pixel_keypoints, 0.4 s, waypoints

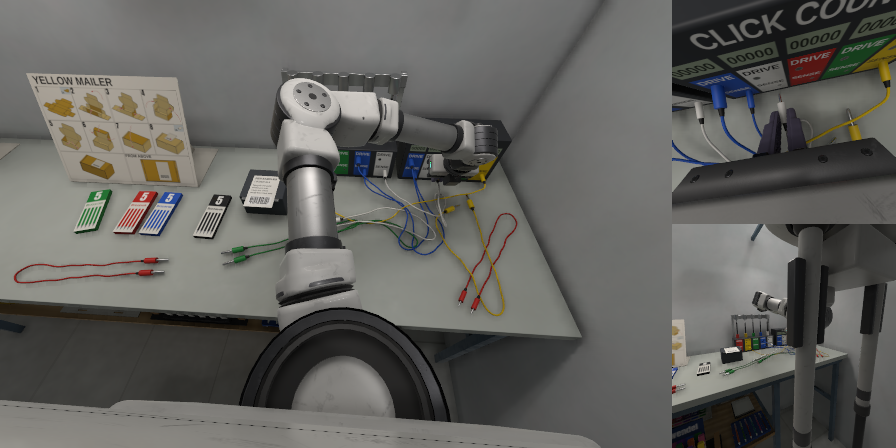R 296 -134 735, 3 11 99, 100 3 -4, 10. Base. Head 4 54. Camera 584, 0 -59 -81

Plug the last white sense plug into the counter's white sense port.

R613418536594437530600438530 B500500500 E499500
